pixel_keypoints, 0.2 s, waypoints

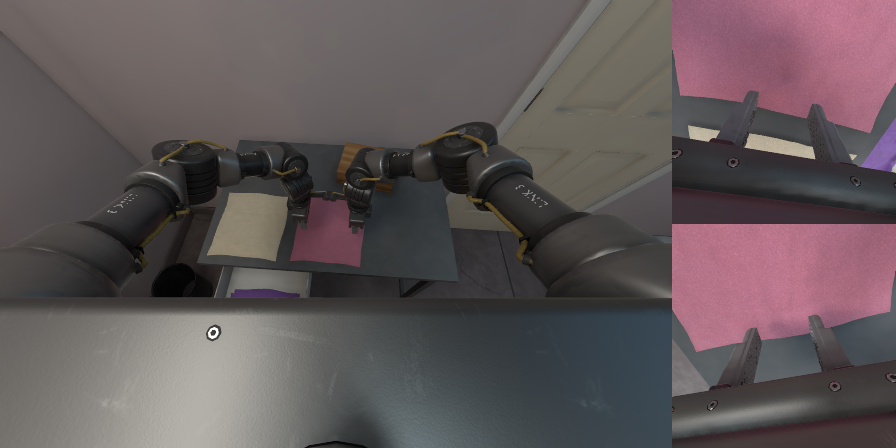R 69 -2 851, 0 45 89, 10 -89 45, 50. L -111 -18 859, 0 46 89, -9 89 -46, 52. Base. Head 0 63. Camera 1619, 0 -45 -89

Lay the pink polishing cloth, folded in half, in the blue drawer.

R521472500517511500519485500 L464464500467504500470478500 B500500501
